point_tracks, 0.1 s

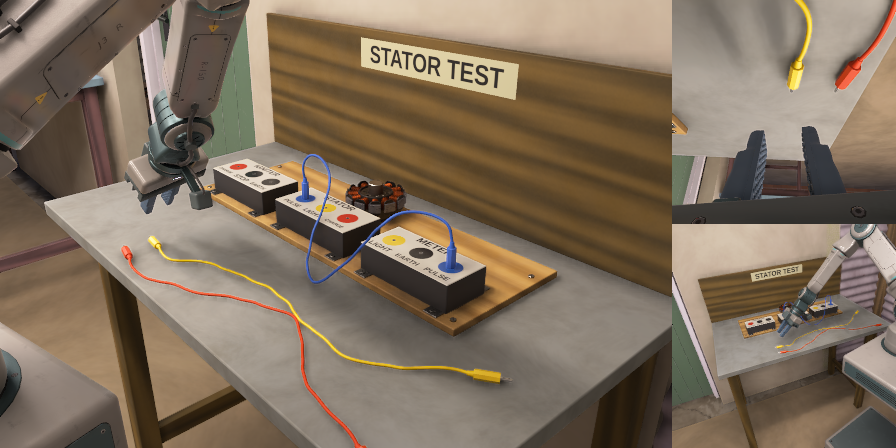R -286 -37 1047, -37 47 80, -72 40 -57, 27. Base. Camera 491, -2 -90 -43
0: (169.3, 159.0, 0.951)
1: (169.1, 194.3, 1.060)
2: (143.4, 205.4, 1.034)
base: (0.000, 0.000, 0.000)

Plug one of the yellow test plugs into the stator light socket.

0: (166.4, 179.1, 0.957)
1: (167.7, 210.7, 1.068)
2: (140.2, 219.1, 1.044)
